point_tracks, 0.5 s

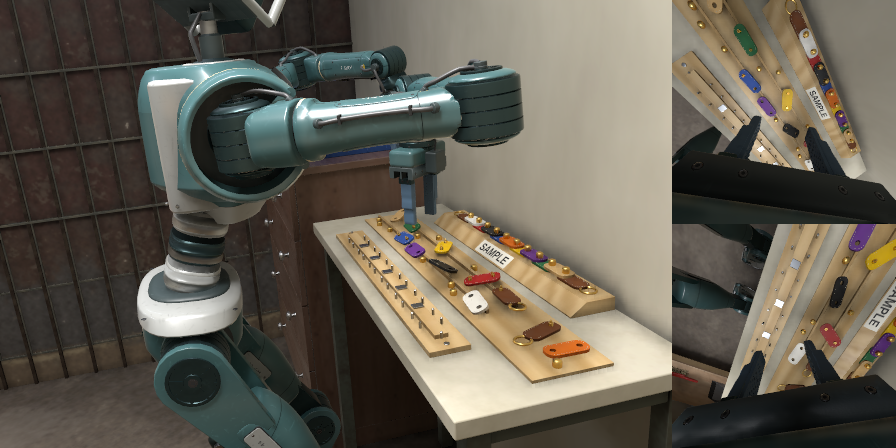R 150 -21 1063, 8 95 30, 64 -28 71, 55. L 173 -147 1306, 31 92 24, 80 -11 -58, 62. Base. Camera 1283, -9 -95 -29
0: (416.7, 144.6, 1.027)
1: (407.9, 217.2, 1.036)
2: (430.8, 205.9, 1.090)
10: (398.8, 102.6, 1.277)
11: (431.0, 152.5, 1.282)
12: (397.8, 159.2, 1.330)
base: (0.000, 0.000, 0.000)

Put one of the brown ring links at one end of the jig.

0: (479.6, 190.0, 0.965)
1: (462.3, 260.1, 1.005)
2: (500.5, 258.8, 0.995)
10: (384.4, 147.7, 1.330)
11: (417.9, 193.8, 1.332)
12: (394.2, 195.1, 1.400)
